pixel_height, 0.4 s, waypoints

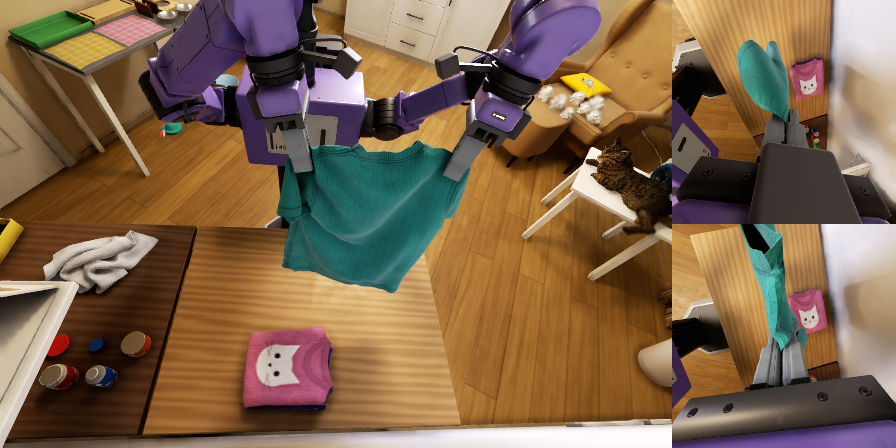R -19 330 338, 24 95 -20, -3 -20 -98, 7. L 223 331 345, -18 96 -20, -35 -25 -90, 6. Base. Camera 883, 8 82 56, 100 -10 0

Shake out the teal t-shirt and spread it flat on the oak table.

R302166493499499504501 L434173492496517491499 B500500500
